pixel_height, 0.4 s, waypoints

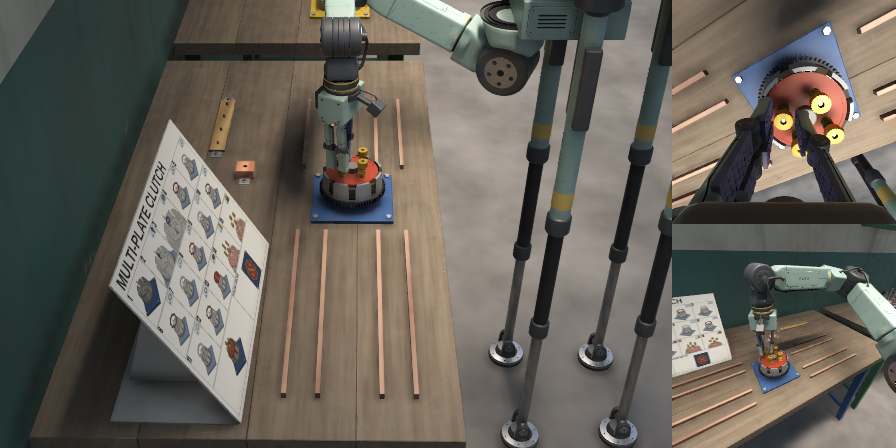R 1 938 1454, 0 100 0, 48 0 88, 22. Base. Camera 1052, -1 60 80, 100 1 0

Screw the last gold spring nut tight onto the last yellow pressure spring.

R341156114500437500501 B501500500
